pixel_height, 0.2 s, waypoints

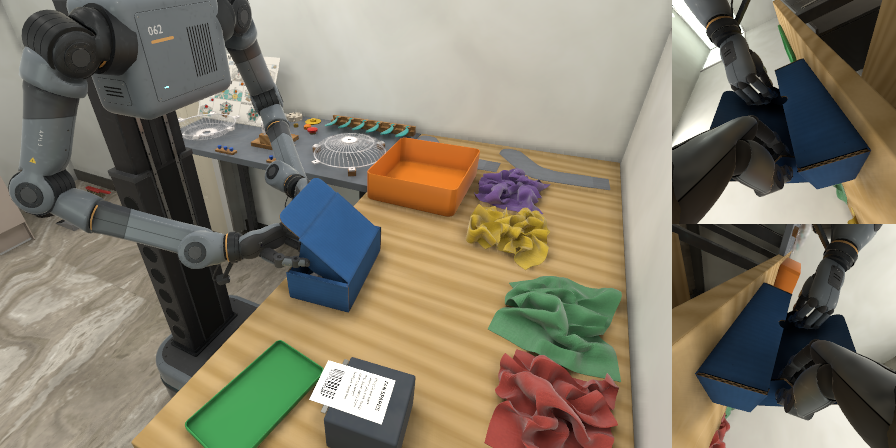R -87 537 674, 85 23 -48, 52 -21 83, 0, tips 17 44 121, 24 57 124, 6 59 123, -14 60 120. L -15 540 847, 94 22 -26, 21 21 95, 0, tips 17 -42 122, 24 -57 124, 6 -58 123, -14 -59 120. Base. Camera 639, -2 55 83, 100 4 0

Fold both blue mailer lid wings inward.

R306259100501500501500t505519491i499486494m500498499r500501501 L339215095501500501502t501501500i500499500m500499500r500499500 B500500500
